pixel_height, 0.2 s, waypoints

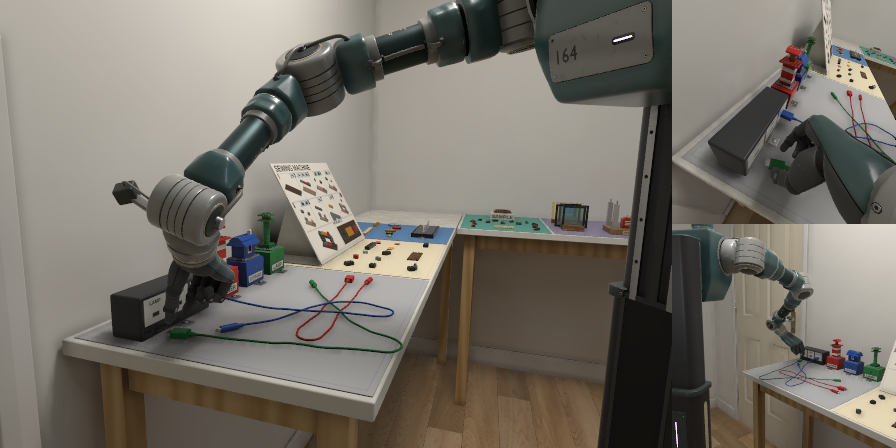R -238 235 637, -38 92 11, 25 -1 97, 15, tips 15 25 124, 15 68 126, 6 44 74, -10 40 66, -22 39 60. Base. Camera 281, 0 15 99, 100 -1 0

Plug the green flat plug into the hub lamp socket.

R195310046499487503499t500500500i500500500m500499499r500500499l500500500 B500500500
